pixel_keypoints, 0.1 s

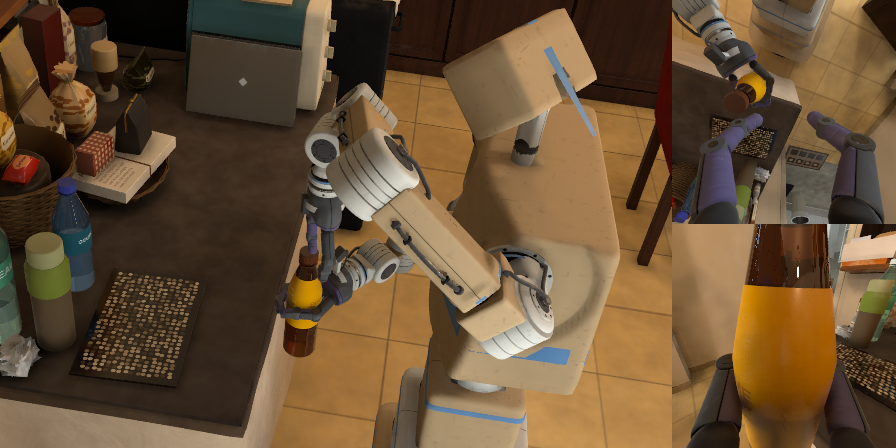R -95 155 1632, -74 36 -57, -66 -51 54, 0, tips 0 -8 143, 0 4 142. L -30 58 1504, -10 78 62, 25 62 -74, 52, tips 0 36 146, 0 -33 147. Camera 1292, 9 -78 -62

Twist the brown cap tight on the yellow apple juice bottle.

R497607483457660477449651477t500518491i500481491 L487465500494570503468531498t500499500i500498500
